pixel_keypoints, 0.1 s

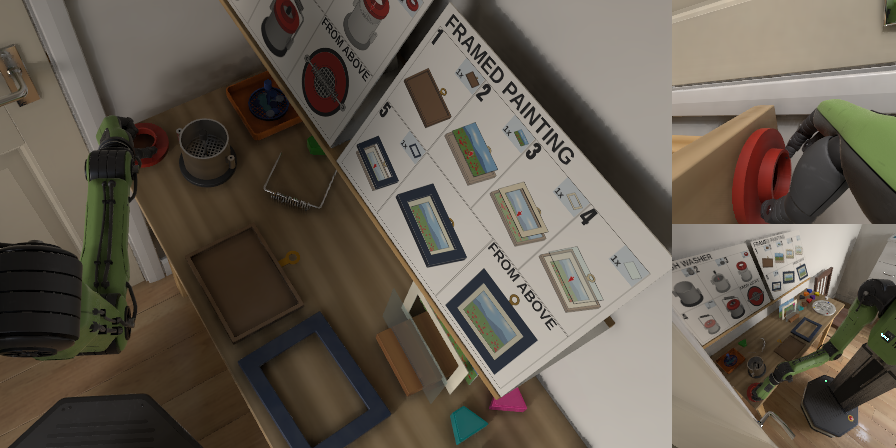R -395 -168 1454, 41 -12 90, -75 -61 26, 33, tips 15 14 124, 15 80 125, 6 43 68, -10 40 61. Base. Camera 1257, 6 -46 -88

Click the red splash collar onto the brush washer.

R262371492311377494297361491t501524496i502476496m500500498r500501498 B500500500
